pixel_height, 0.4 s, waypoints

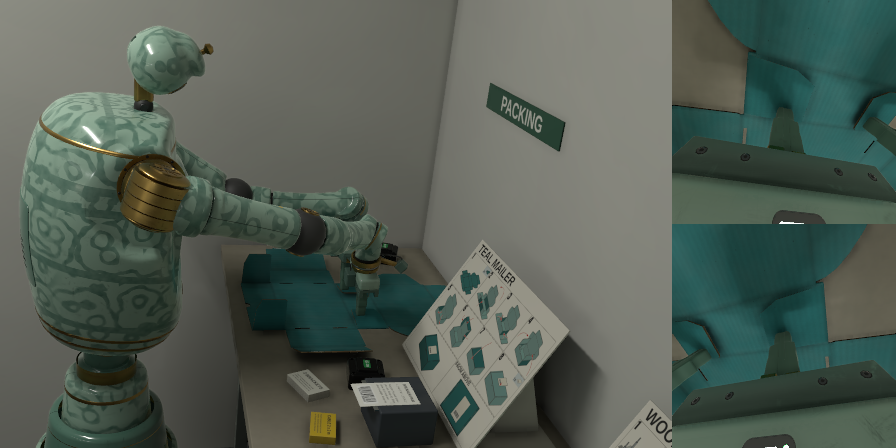R 142 846 1742, 2 99 16, 20 15 -97, 0. L 105 847 1881, 3 99 -14, 21 -14 -97, 0. Base. Camera 869, 3 34 94, 100 -10 0

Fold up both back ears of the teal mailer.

R364300052492500504500 L346272053507500503500 B500500500
